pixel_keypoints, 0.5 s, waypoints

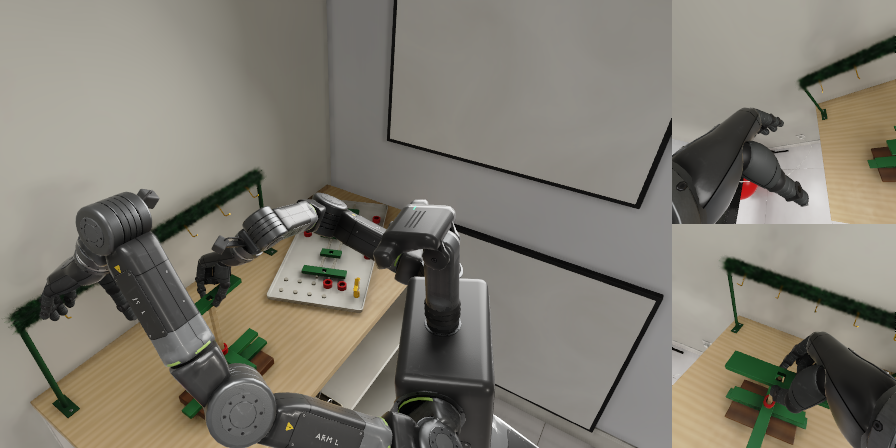R -278 162 1046, -21 94 26, -82 -31 48, 14, tips 16 26 124, 16 65 125, 7 45 63, -10 43 56, -22 42 51. L -387 138 771, 2 82 58, 98 11 -19, 96, tips 15 12 123, 21 -106 124, 4 -106 125, -13 -107 122, -28 -104 102. Base. Camera 1031, -2 -81 -58

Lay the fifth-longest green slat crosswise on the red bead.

R383540508378617511372612504t502521494i503481493m500499501r500500500l500500500 L238539500 B500500500
